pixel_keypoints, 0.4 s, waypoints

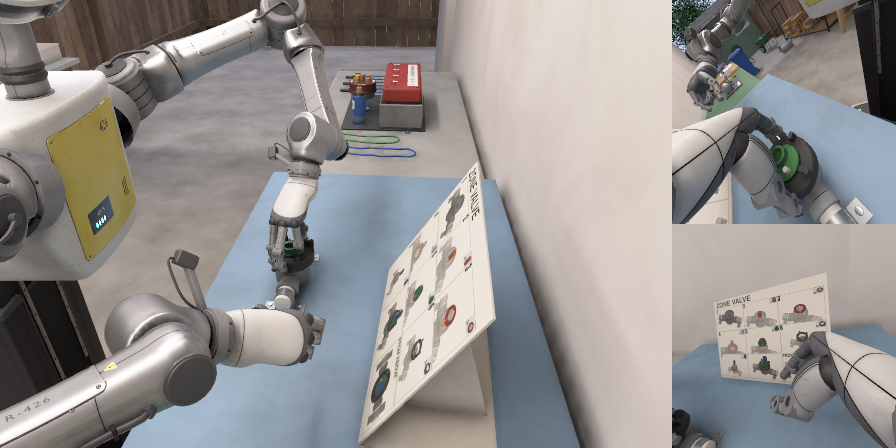R -56 142 704, 16 16 97, 98 8 -17, 16, tips 15 28 134, 17 74 135, 7 47 80, -11 44 71. L -91 52 994, 5 85 52, 34 -50 79, 91, tips 10 3 133, 25 -104 136, 6 -105 135, -11 -43 71. Base. Camera 637, -2 -85 -52

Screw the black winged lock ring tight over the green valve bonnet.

R437653500448645500473649500t500501500i500499500m500500500r500500500 L448459501463520493444557509t501481501i500508501m500508500r500500497 B500500500
